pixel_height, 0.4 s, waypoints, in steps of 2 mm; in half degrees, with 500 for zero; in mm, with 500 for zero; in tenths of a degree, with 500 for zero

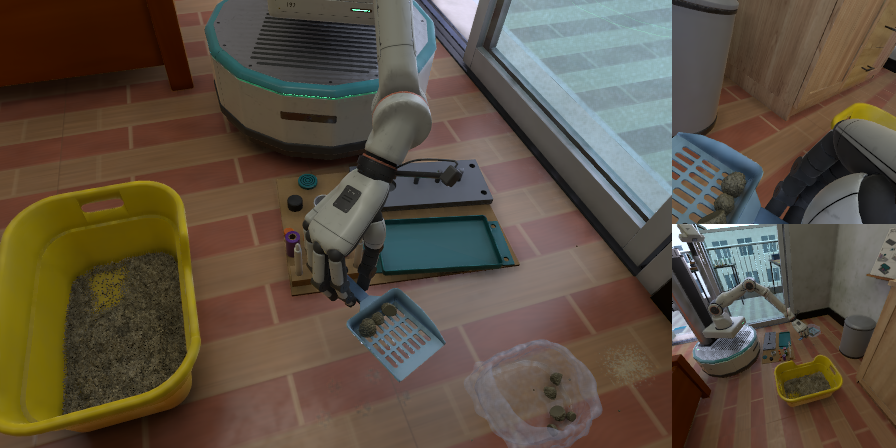R 55 666 395, 11 96 -26, -77 -8 -64, 16, tips 20 46 177, 31 83 180, 6 83 180, -15 59 157, -32 63 143. Base. Camera 895, 3 78 62, 100 -4 0

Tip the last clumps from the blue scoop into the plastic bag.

R398297106500492499485t502525492i498487496m500489495r500500500l500500500 B500500500
